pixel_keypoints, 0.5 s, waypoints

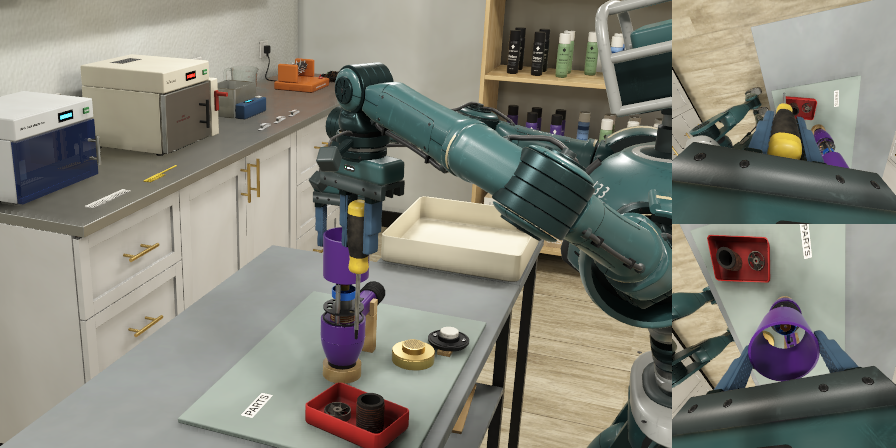R 18 32 1505, -1 94 34, -93 -14 34, 81. L 32 23 1163, -2 95 33, -71 -24 66, 29. Base. Camera 1622, 2 -94 -33

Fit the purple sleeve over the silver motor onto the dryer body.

R509470512532572513483560512 L525396500517521492528526508 B500500500
